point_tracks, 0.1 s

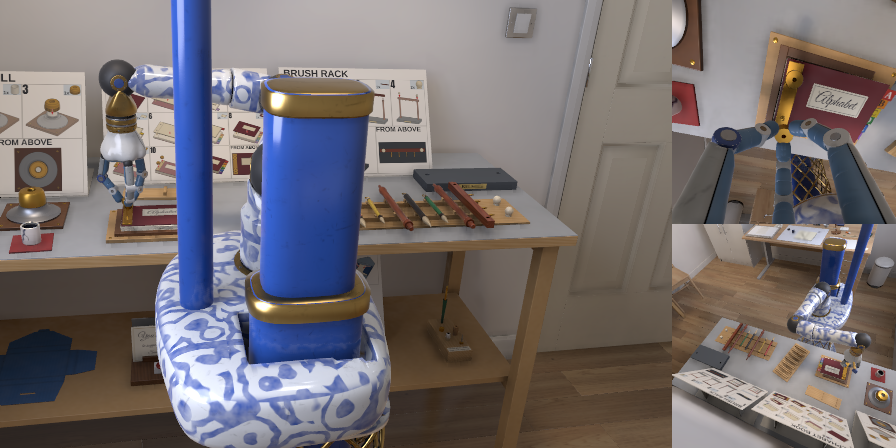R -441 -57 1499, -6 90 42, 100 8 -2, 16, tips 0 -15 146, 13 7 147, -15 8 146. Base. Camera 1476, 6 -91 -41
0: (121.9, 141.7, 1.448)
1: (117.3, 195.2, 1.499)
2: (134.1, 196.5, 1.498)
3: (0.000, -0.015, 0.146)
4: (0.013, 0.007, 0.147)
5: (-0.015, 0.008, 0.146)
base: (0.000, 0.000, 0.000)

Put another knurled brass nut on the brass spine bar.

0: (121.9, 142.6, 1.450)
1: (120.8, 196.5, 1.500)
2: (130.5, 197.2, 1.500)
3: (0.000, -0.004, 0.140)
4: (-0.004, -0.002, 0.137)
5: (0.001, -0.002, 0.137)
